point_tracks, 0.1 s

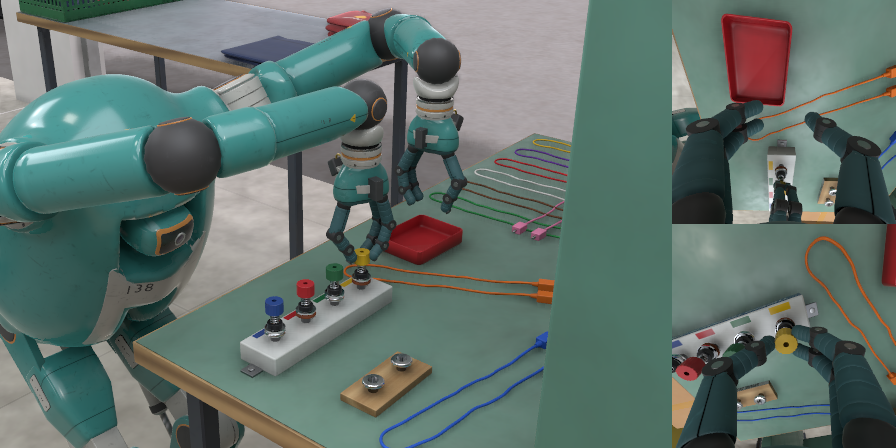R 38 42 1345, 0 90 43, 83 -24 51, 16, tips 0 -17 145, 12 16 146, -12 16 146. L 158 -42 1465, 0 91 42, 76 27 -59, 46, tips 0 32 146, 12 -31 147, -12 -31 147. Base. Camera 704, 0 -91 -42
0: (360.1, 177.9, 1.294)
1: (349.8, 253.2, 1.336)
2: (368.9, 247.1, 1.354)
3: (0.000, -0.017, 0.145)
4: (0.012, 0.016, 0.146)
5: (-0.012, 0.016, 0.146)
10: (432.5, 129.6, 1.414)
11: (445.6, 202.9, 1.445)
12: (413.2, 192.8, 1.484)
13: (0.000, 0.032, 0.146)
14: (0.012, -0.031, 0.147)
15: (-0.012, -0.031, 0.147)
base: (0.000, 0.000, 0.000)

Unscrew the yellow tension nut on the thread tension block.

0: (360.6, 178.7, 1.291)
1: (356.7, 253.9, 1.334)
2: (362.7, 248.2, 1.351)
3: (0.000, -0.002, 0.139)
4: (0.012, 0.005, 0.142)
5: (-0.012, 0.005, 0.142)
10: (432.6, 129.7, 1.414)
11: (445.6, 203.0, 1.445)
12: (413.3, 192.9, 1.484)
